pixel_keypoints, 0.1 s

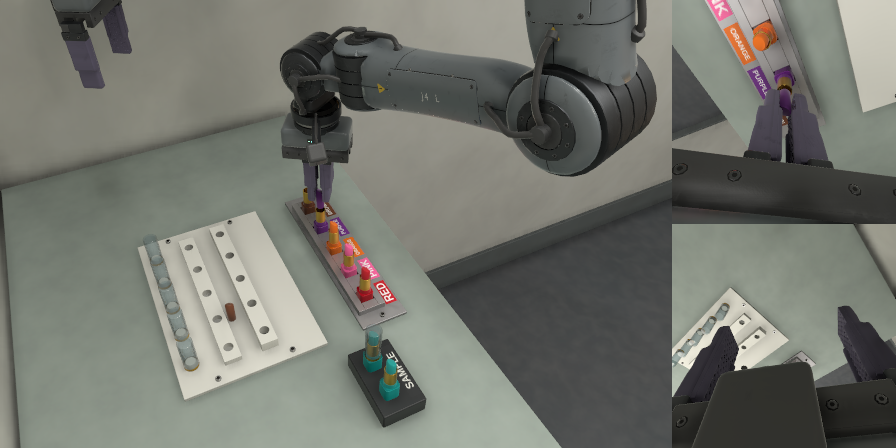R -334 -237 849, 1 73 69, 11 -68 72, 94. L -25 -52 892, 1 73 68, -99 -10 12, 11. Base. Camera 668, -1 -73 -69

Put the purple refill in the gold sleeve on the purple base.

R246138500 L480350502474448501491451502
